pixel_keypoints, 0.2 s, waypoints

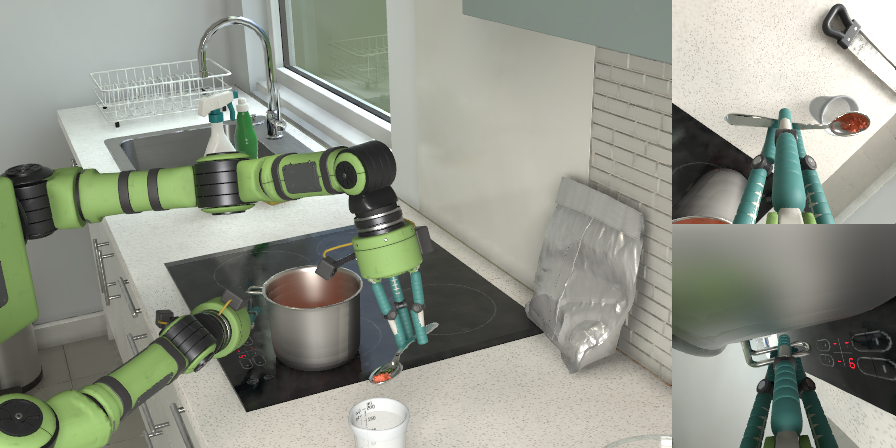R -141 140 1422, 27 -10 96, 47 88 -4, 12. L 98 148 1169, 27 96 11, 5 10 -99, 17. Camera 710, -6 -93 -37

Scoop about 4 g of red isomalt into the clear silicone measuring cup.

R382652500409620500414637500 L546559497571691505569686490
